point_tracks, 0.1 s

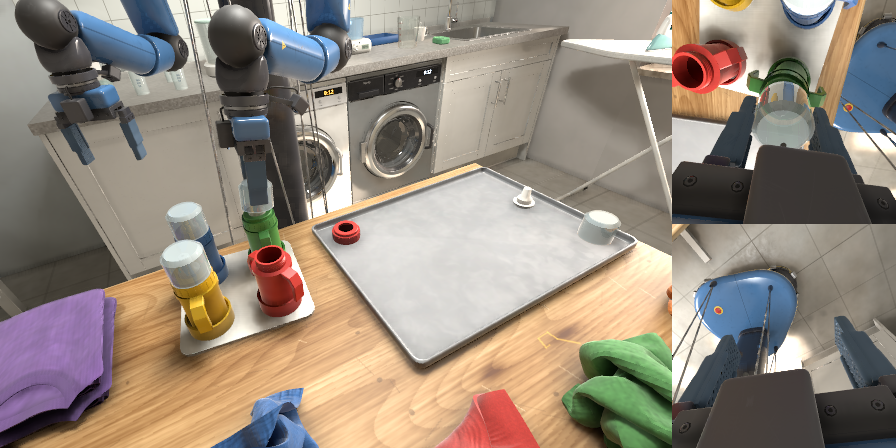R -440 -137 654, 7 81 58, -100 10 -1, 94. L -134 -56 553, 0 89 45, -36 -42 83, 53. Base. Camera 423, -7 -81 -58
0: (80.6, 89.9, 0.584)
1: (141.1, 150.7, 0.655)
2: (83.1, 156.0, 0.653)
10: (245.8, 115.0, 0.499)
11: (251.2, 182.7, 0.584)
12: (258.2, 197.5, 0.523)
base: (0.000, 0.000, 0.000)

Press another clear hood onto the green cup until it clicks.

0: (80.1, 90.3, 0.584)
1: (140.7, 151.0, 0.655)
2: (82.7, 156.4, 0.653)
10: (245.2, 115.3, 0.498)
11: (251.1, 183.5, 0.581)
12: (257.6, 197.3, 0.525)
